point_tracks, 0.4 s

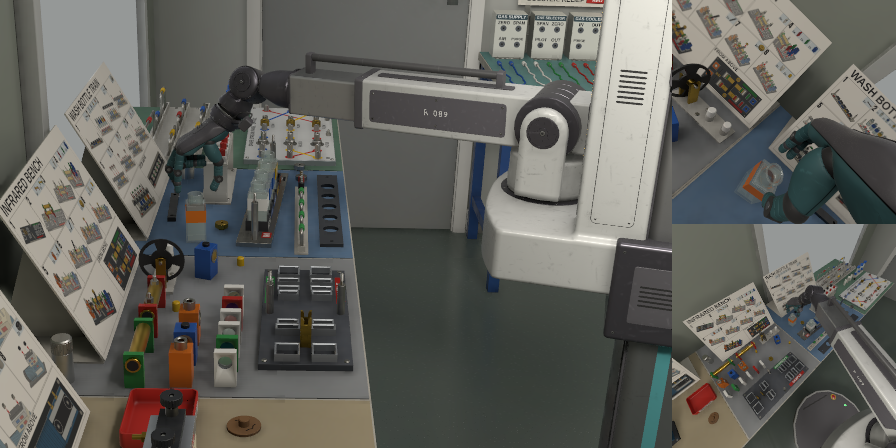R -282 -79 2081, -3 92 38, -99 3 -15, 56, tips 15 12 122, 24 83 123, 6 83 123, -8 31 78, -18 32 70. Base. Camera 849, 3 -92 -38
0: (193.3, 126.4, 2.035)
1: (213.6, 183.4, 2.086)
2: (175.3, 184.2, 2.075)
3: (0.015, 0.012, 0.122)
4: (0.024, 0.083, 0.123)
5: (0.006, 0.083, 0.123)
6: (-0.008, 0.031, 0.078)
7: (-0.018, 0.032, 0.070)
base: (0.000, 0.000, 0.000)

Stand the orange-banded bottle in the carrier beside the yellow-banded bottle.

0: (193.5, 128.0, 2.037)
1: (213.6, 184.8, 2.089)
2: (175.3, 185.5, 2.077)
4: (0.024, 0.084, 0.123)
6: (-0.008, 0.031, 0.077)
